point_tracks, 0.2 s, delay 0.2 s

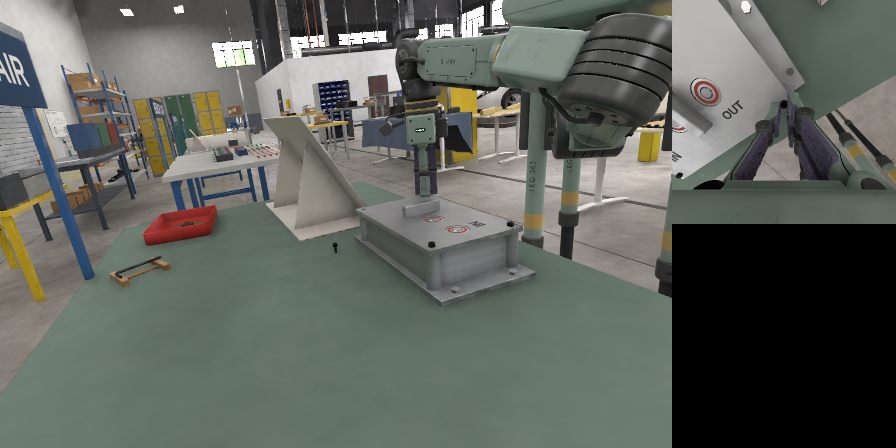R 186 -76 773, 13 94 31, 30 -33 89, 8. Base. Camera 1139, -12 -94 -30
0: (421.6, 127.1, 0.736)
1: (424.1, 187.9, 0.760)
2: (425.3, 184.7, 0.785)
base: (0.000, 0.000, 0.000)

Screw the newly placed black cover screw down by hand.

0: (420.5, 127.4, 0.733)
1: (419.3, 187.9, 0.765)
2: (427.6, 186.1, 0.771)
